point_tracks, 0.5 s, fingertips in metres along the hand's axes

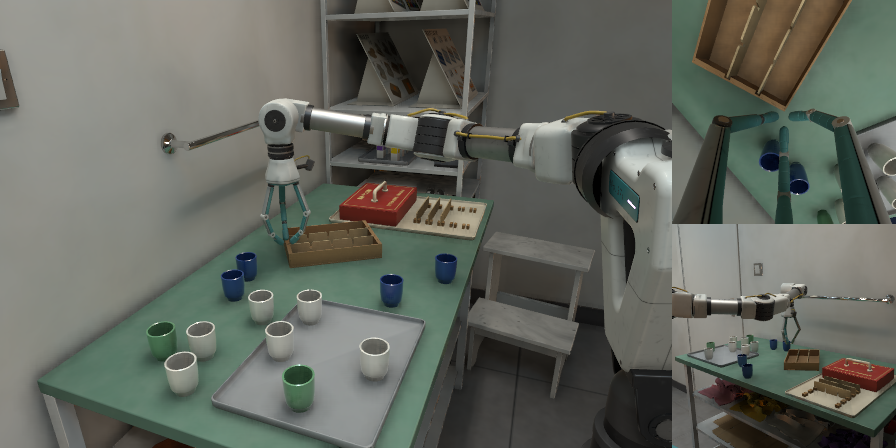R -121 36 1175, 2 93 36, 19 35 -92, 18, tips 0 -16 199, 13 7 199, -13 8 199. Base. Camera 548, -3 -93 -37
0: (282.4, 190.6, 1.132)
1: (284.8, 234.8, 1.193)
2: (286.3, 240.7, 1.158)
3 thumb: (0.000, -0.016, 0.199)
4 index: (0.013, 0.007, 0.199)
5 middle: (-0.013, 0.008, 0.199)
base: (0.000, 0.000, 0.000)

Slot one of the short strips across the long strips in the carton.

0: (313.3, 184.4, 1.177)
1: (313.1, 227.4, 1.238)
2: (317.6, 232.6, 1.204)
3 thumb: (0.000, -0.016, 0.200)
